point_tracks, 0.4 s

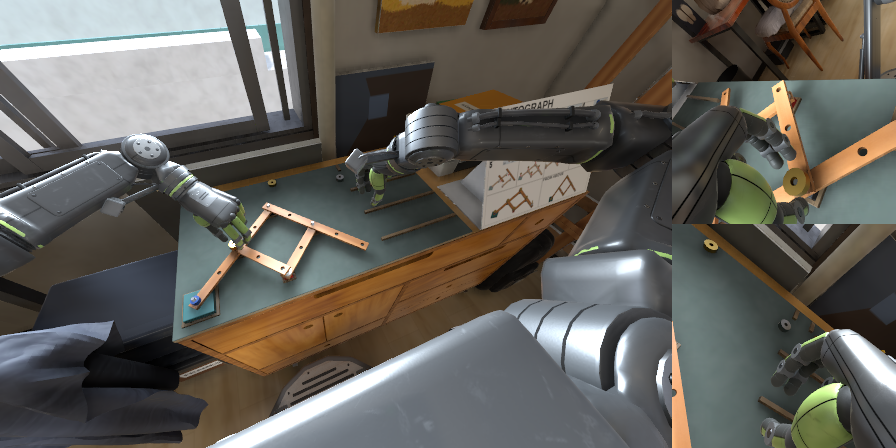R 78 -68 517, 0 63 78, -36 -73 58, 30, tips 15 24 124, 24 69 126, 6 69 125, -10 41 66, -21 39 59. L -241 37 520, 9 66 75, -94 -20 29, 35, tips 15 -22 124, 24 -72 126, 7 -72 125, -9 -40 66, -21 -39 60. Base. Head -21 51. Camera 495, 0 -63 -78
0: (376.2, 147.0, 0.423)
1: (373.6, 200.6, 0.502)
2: (364.0, 186.5, 0.531)
3: (0.015, 0.024, 0.124)
4: (0.024, 0.069, 0.126)
5: (0.006, 0.069, 0.125)
6: (-0.010, 0.041, 0.066)
7: (-0.021, 0.039, 0.059)
10: (203.7, 201.1, 0.430)
11: (221.8, 236.2, 0.528)
12: (241.0, 241.4, 0.512)
13: (0.015, -0.022, 0.124)
14: (0.024, -0.072, 0.126)
15: (0.007, -0.072, 0.125)
16: (-0.009, -0.040, 0.066)
17: (-0.021, -0.039, 0.060)
base: (0.000, 0.000, 0.000)
head: (-0.372, 0.890)

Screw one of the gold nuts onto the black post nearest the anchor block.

0: (376.1, 147.0, 0.423)
1: (373.5, 200.6, 0.502)
2: (364.0, 186.5, 0.531)
10: (207.1, 205.7, 0.438)
11: (224.3, 239.4, 0.536)
12: (243.2, 244.6, 0.521)
15: (0.007, -0.072, 0.126)
16: (-0.010, -0.040, 0.066)
17: (-0.021, -0.040, 0.059)
head: (-0.370, 0.891)
